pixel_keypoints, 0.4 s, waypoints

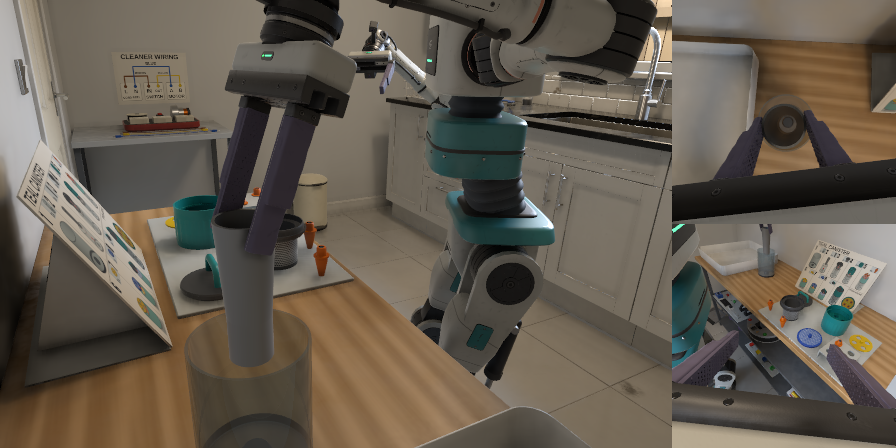R 62 -379 1312, -27 74 -62, -95 -8 32, 128. L -86 5 430, -30 95 10, -63 -27 73, 58. Camera 429, 1 -94 -34

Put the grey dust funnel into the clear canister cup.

R530263500546296500496297500 L447460573396614558429656582
